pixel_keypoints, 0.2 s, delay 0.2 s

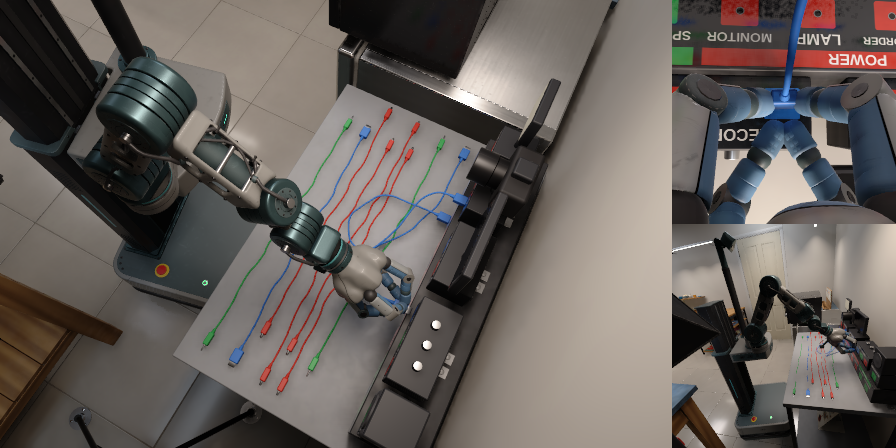R 121 148 914, 70 54 46, 70 -63 -33, 13, tips 0 -22 156, 23 0 156, 0 9 151, -10 0 151. Base. Camera 1035, 2 -38 -93

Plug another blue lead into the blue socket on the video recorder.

R525573499565625496573616501t500514494i475500486m500491494r509500494 B500500500
